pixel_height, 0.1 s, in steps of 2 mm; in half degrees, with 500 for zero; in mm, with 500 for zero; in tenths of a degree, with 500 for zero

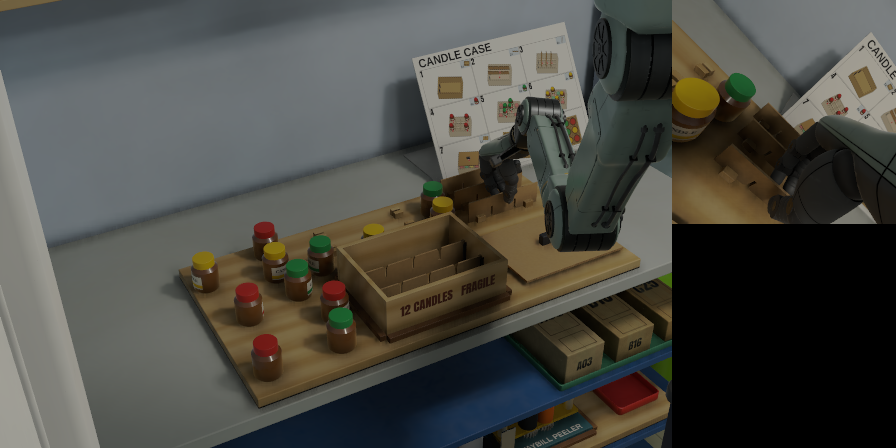R 305 970 1620, 16 98 8, -44 0 90, 10, tips 20 41 148, 31 71 150, 8 70 149, -13 48 80. Base. Camera 1860, -2 54 84, 100 5 0

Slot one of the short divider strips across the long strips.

R503192444500500500493t500504500i500496500m500496500r500500500 B500500500
